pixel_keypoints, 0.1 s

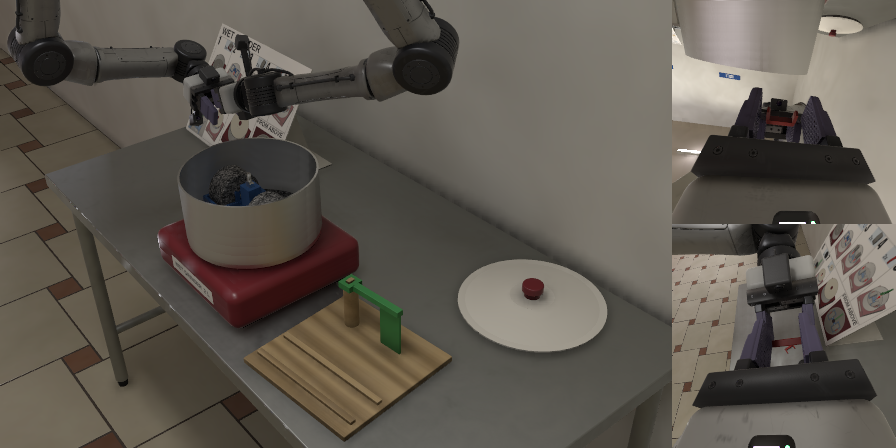R -222 -264 1664, -53 -12 84, 82 -35 46, 36. L -230 -237 1698, 56 69 -47, 82 -35 46, 50. Base. Camera 987, -4 -84 -55

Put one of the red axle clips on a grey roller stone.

R417306500387308505395304495 L363279500405322501374338499 B500500500
